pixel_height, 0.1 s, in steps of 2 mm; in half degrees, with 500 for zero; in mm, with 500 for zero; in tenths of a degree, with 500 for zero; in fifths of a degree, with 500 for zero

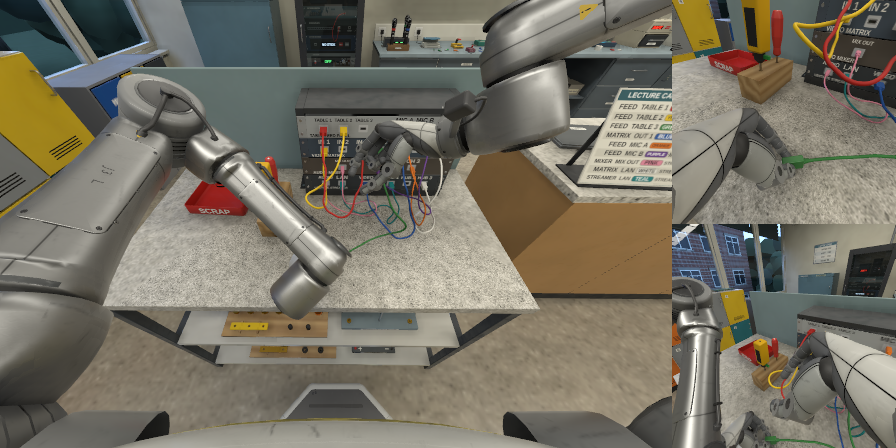R 43 249 335, -60 78 -15, -34 -9 94, 20, tips 14 25 134, 16 76 135, 7 46 80, -11 44 71. L -28 528 323, 49 81 32, 69 -14 -71, 0, tips 17 -40 134, 19 -62 135, 7 -48 68, -11 -47 60. Base. Head 0 48. Camera 1412, 0 74 67, 100 0 0

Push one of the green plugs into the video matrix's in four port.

R359177582t500500500i500499500m500500500r500500500 L323262450492502493500t504470486i503530485m500500500r500499500 B500500500 E500499
